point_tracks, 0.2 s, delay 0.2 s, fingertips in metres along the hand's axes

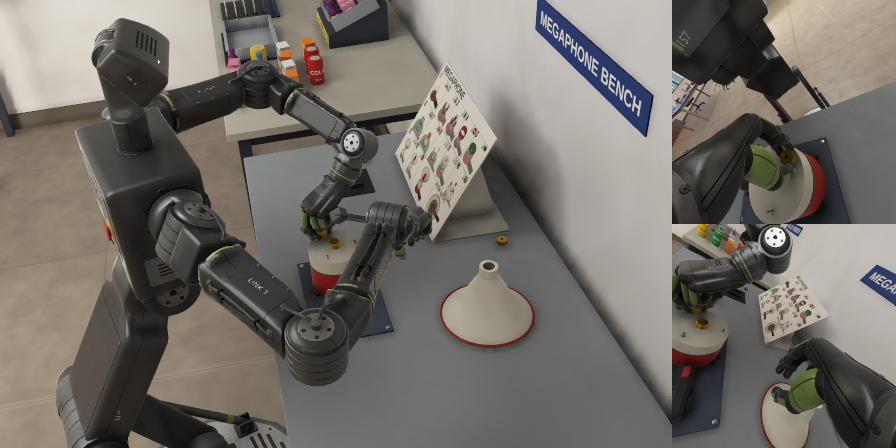R 136 45 1544, 15 66 74, 31 -74 60, 19, tips 15 30 124, 24 64 125, 6 64 125, -10 40 66, -21 39 59. L -33 17 1745, 8 81 58, 88 -33 35, 15, tips 16 -30 124, 25 -59 125, 5 -59 125, -10 -43 56, -22 -42 51. Base. Camera 1163, -8 -80 -59
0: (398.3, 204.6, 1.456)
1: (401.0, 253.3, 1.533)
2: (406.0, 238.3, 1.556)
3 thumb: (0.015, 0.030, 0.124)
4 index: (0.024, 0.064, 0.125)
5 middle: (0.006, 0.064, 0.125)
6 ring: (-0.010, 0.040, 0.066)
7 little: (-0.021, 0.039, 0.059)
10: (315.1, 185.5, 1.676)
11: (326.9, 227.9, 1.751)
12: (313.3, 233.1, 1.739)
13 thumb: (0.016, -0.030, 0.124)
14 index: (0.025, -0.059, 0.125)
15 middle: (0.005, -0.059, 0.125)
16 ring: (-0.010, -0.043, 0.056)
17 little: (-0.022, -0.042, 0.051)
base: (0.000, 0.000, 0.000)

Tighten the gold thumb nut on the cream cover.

0: (398.2, 204.8, 1.456)
1: (400.8, 253.5, 1.532)
2: (405.9, 238.3, 1.556)
3 thumb: (0.015, 0.029, 0.124)
10: (315.3, 185.3, 1.675)
11: (324.5, 230.6, 1.743)
12: (316.2, 229.2, 1.749)
13 thumb: (0.018, -0.054, 0.115)
14 index: (0.021, -0.044, 0.119)
15 middle: (0.005, -0.048, 0.120)
17 little: (-0.021, -0.041, 0.052)
